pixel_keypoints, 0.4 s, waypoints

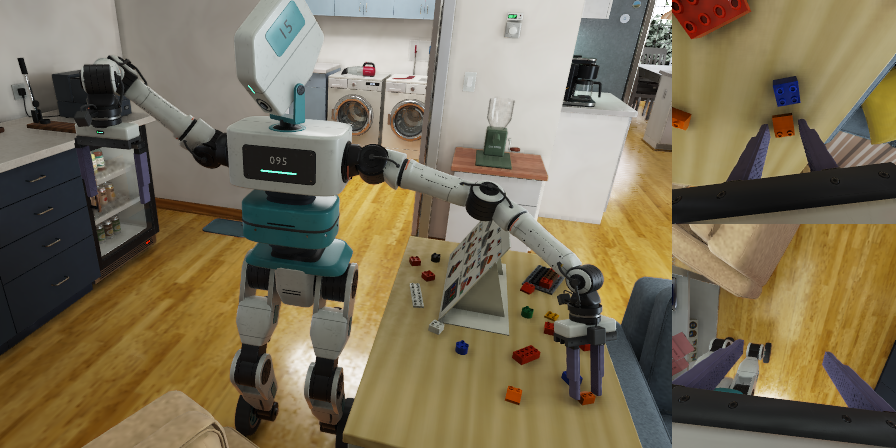R -508 -69 1133, -3 91 41, -97 -12 20, 128. L 569 381 1108, 5 99 9, 97 -7 23, 46. Base. Camera 812, 3 -91 -41

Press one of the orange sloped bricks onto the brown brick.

R275379500 L746673501757746500735751502 B499500500
